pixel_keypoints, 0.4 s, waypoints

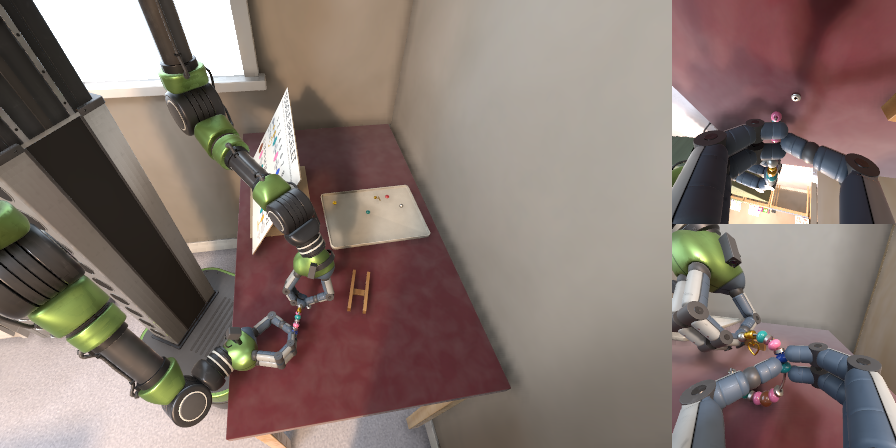R -88 237 677, 96 -23 17, 28 61 -74, 4, tips 0 -11 128, 12 9 130, -12 11 131. L -73 189 728, -22 89 39, 98 22 4, 0, tips 0 6 128, 12 -5 130, -12 -4 130. Base. Camera 732, 2 -64 -77

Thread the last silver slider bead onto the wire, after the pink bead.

R404685499458655496460666504t500503498i500498499m500492494 L478554499472620500464617500t500500499i500500499m500500499 B500500499
